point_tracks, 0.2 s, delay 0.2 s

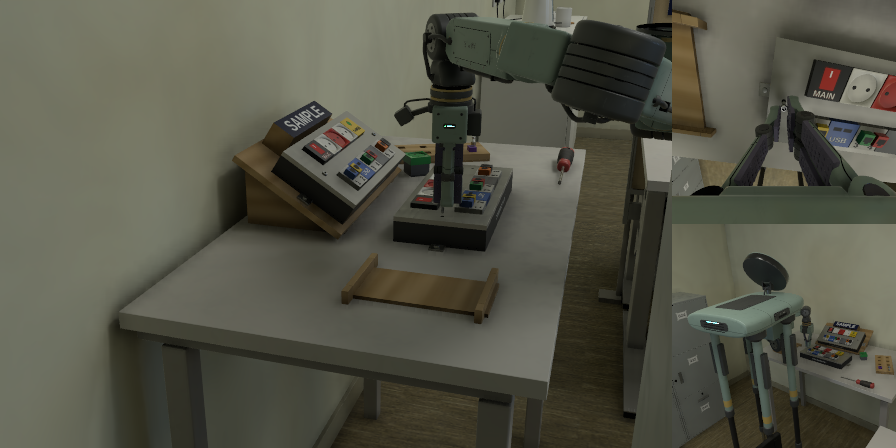R 177 -47 1213, 2 94 35, 16 -35 92, 8. Base. Camera 464, -1 -94 -35
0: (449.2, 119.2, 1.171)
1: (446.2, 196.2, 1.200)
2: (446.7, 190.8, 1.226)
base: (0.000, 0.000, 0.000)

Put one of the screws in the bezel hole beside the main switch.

0: (449.2, 121.1, 1.172)
1: (446.2, 197.2, 1.204)
2: (446.5, 193.2, 1.223)
